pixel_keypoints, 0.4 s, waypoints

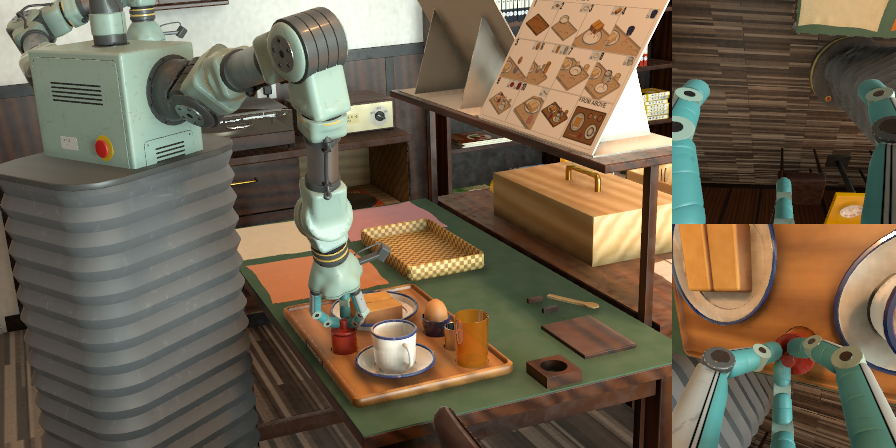R 14 165 1595, 14 76 64, -14 65 -74, 10, tips 0 -11 144, 13 5 145, -13 5 145. L -450 -342 2230, 6 95 30, 78 14 -60, 142, tips 0 82 147, 71 -41 147, -71 -41 147. Base. Camera 702, -6 -95 -30

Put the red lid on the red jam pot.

R497565500509625504505654496t500489503i506506502m495506502 L309215500 B500500500
